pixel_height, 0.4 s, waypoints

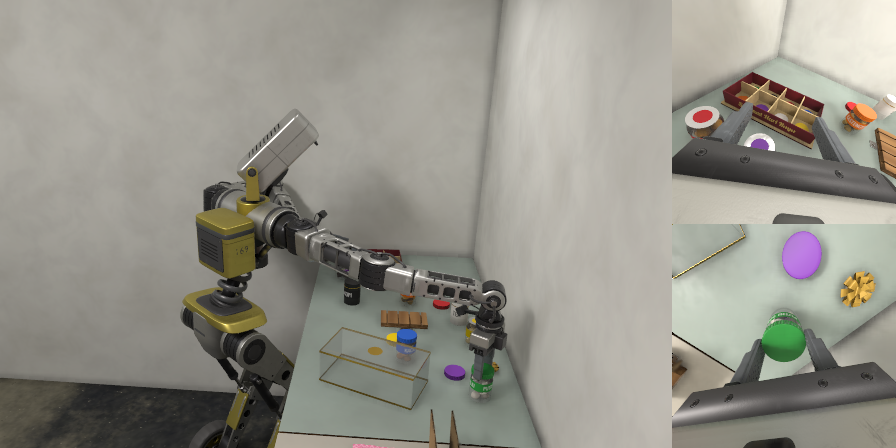R 393 851 1236, 0 100 0, 60 1 80, 55. L 63 800 1919, 89 34 29, 31 -1 -95, 84. Base. Camera 938, 1 35 94, 100 -2 0

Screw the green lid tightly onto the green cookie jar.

R482370080500543500490 L348244138 B500500500
